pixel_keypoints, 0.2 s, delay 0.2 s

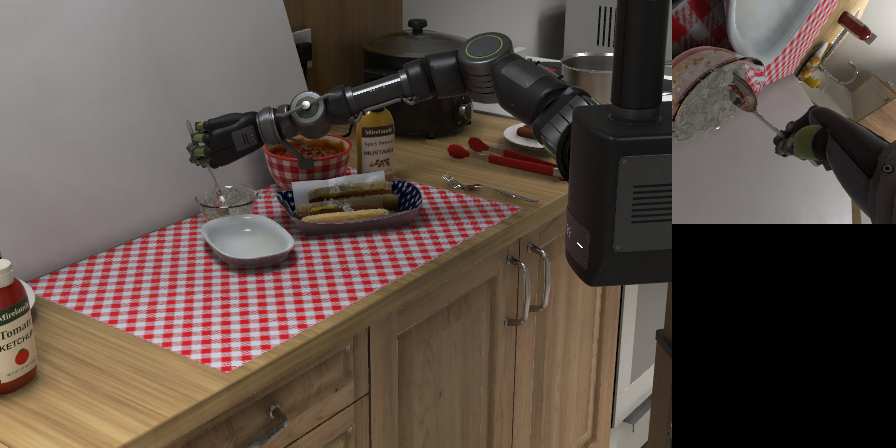R -240 -124 1925, -76 -3 65, -59 44 -67, 0, tips 18 50 111, 27 57 111, 7 52 114, -12 48 55, -26 45 51. Camera 712, -2 -93 -36

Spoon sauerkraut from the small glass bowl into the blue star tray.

R392390498360384505351390507t501516492i498493498m498491496r500500501l501500500
